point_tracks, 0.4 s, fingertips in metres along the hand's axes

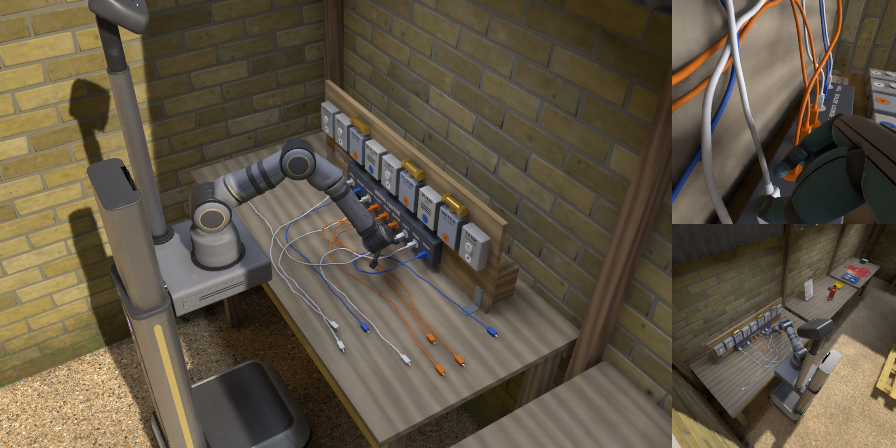R 176 42 1945, 67 26 70, -49 -55 68, 11, tips 13 23 104, 13 57 105, 5 36 61. Base. Camera 1318, -1 -78 -63
0: (367.9, 227.0, 1.861)
1: (395.8, 239.9, 1.934)
2: (390.1, 234.1, 1.955)
3 thumb: (0.013, 0.023, 0.104)
4 index: (0.013, 0.057, 0.105)
5 middle: (0.005, 0.036, 0.061)
base: (0.000, 0.000, 0.000)

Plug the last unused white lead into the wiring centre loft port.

0: (367.5, 228.1, 1.864)
1: (394.6, 240.2, 1.940)
2: (390.4, 236.0, 1.955)
3 thumb: (0.013, 0.028, 0.104)
4 index: (0.013, 0.049, 0.105)
5 middle: (0.005, 0.036, 0.063)
